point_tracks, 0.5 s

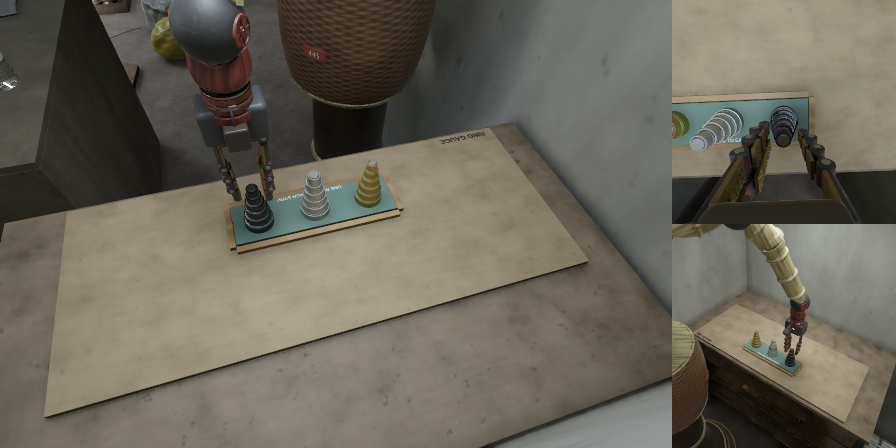R -145 -63 650, -2 56 83, -96 22 -18, 39. Camera 635, 3 -56 -83
0: (236.2, 131.8, 0.551)
1: (266.8, 182.1, 0.655)
2: (232.3, 189.2, 0.644)

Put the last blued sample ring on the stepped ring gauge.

0: (234.4, 123.0, 0.537)
1: (269.7, 175.1, 0.642)
2: (226.8, 183.8, 0.629)
